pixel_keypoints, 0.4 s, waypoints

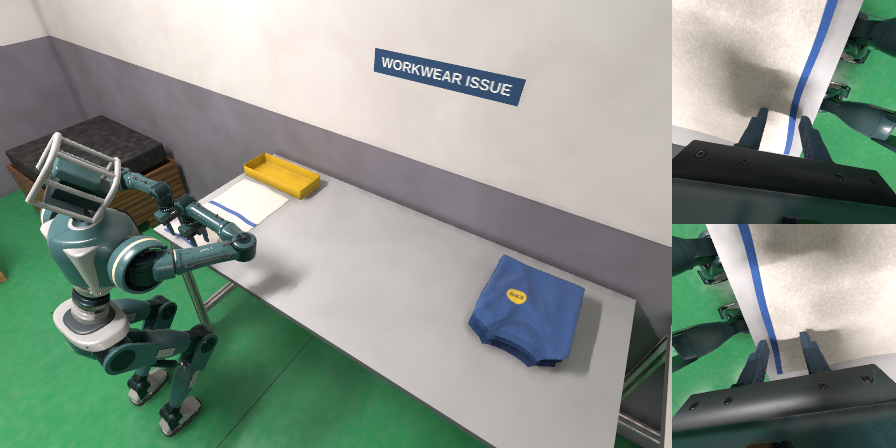R -550 77 1571, 5 73 68, 58 -58 57, 44. L -673 20 1638, 4 71 70, -58 59 -57, 44. Base. Camera 1923, 0 -75 -66

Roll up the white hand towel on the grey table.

R357500507360538507372524507 L334479507337516506349503506 B500500500
